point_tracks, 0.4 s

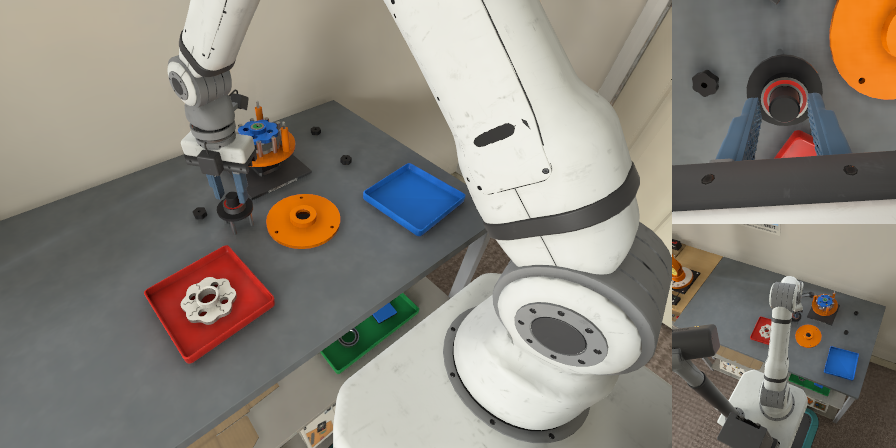R -198 -58 692, -1 70 72, 97 17 -15, 38. Base. Camera 541, 0 -70 -72
0: (215.6, 137.6, 0.606)
1: (215.9, 190.1, 0.697)
2: (244.4, 194.9, 0.688)
base: (0.000, 0.000, 0.000)

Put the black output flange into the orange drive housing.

0: (217.0, 142.8, 0.613)
1: (217.1, 194.1, 0.704)
2: (245.3, 198.9, 0.695)
